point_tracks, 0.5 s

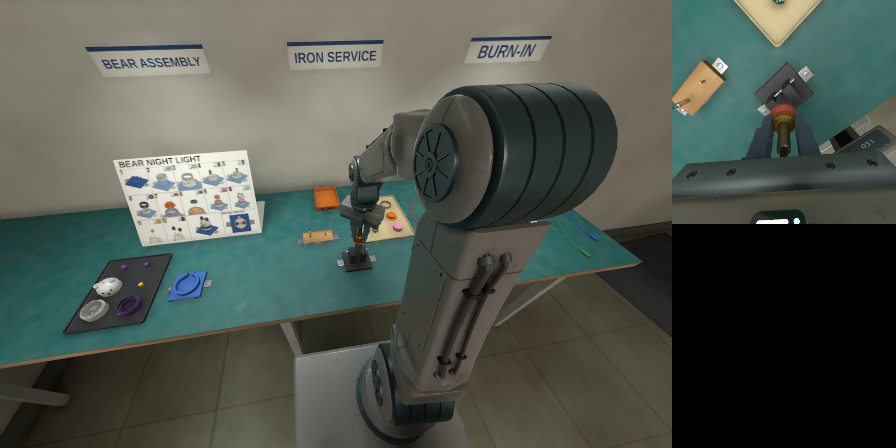R 71 34 673, 0 70 72, 88 34 -33, 25. Camera 642, 0 -70 -72
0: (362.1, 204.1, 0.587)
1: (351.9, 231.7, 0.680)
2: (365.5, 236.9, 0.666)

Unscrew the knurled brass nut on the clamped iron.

0: (362.1, 204.1, 0.587)
1: (351.0, 229.3, 0.687)
2: (366.4, 239.5, 0.659)
